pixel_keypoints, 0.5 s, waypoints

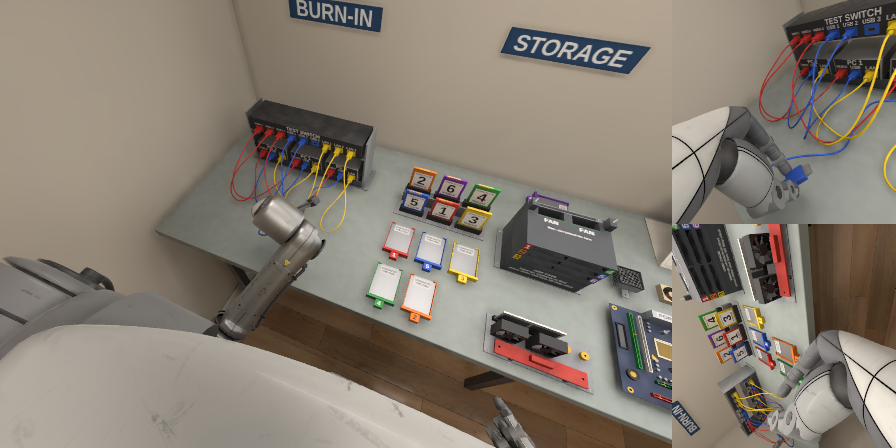R 275 307 454, -43 -87 23, 22 14 96, 9, tips 16 33 135, 16 68 135, 7 47 80, -11 44 71. L -148 4 763, 12 46 88, 66 62 -41, 2, tips 17 -38 134, 17 -64 135, 7 -48 68, -11 -46 60. Base. Head 22 55. Camera 747, 0 -57 -82

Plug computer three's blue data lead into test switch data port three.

R711879501669784506663772496t500500499i500500500m500500499r500500500 L435406518449448523445446515t504464482i507536481m500501500r500501500 B500500500
